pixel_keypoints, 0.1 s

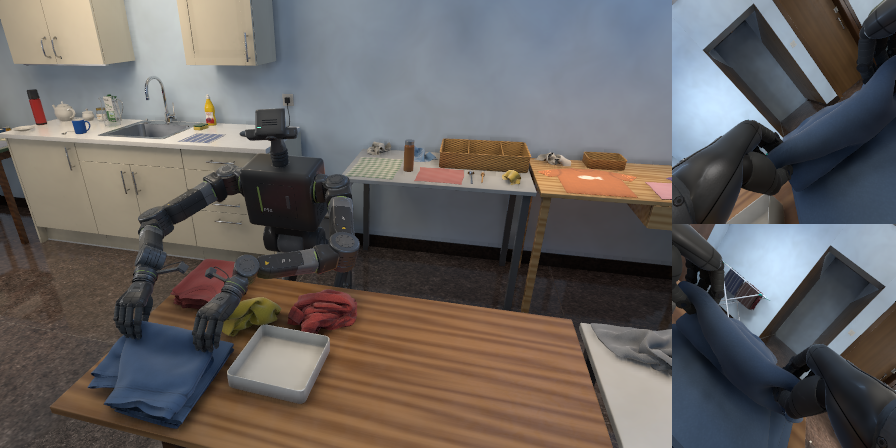R -525 291 1187, 2 100 -6, 0 -6 -100, 3, tips 20 43 122, 20 62 126, 4 59 125, -13 55 122, -28 57 109. L -336 309 1137, -17 98 -3, 36 9 93, 6, tips 14 -41 122, 22 -62 126, 4 -62 126, -13 -57 122, -27 -57 109. Base. Camera 843, -2 -91 -42

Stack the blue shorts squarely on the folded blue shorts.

R309593512309659510306661517t498517492i500485494m500494497r500500500l500500500 L380609514374677511370678518t504481492i498515495m500509496r500502499l500500500 B500500500
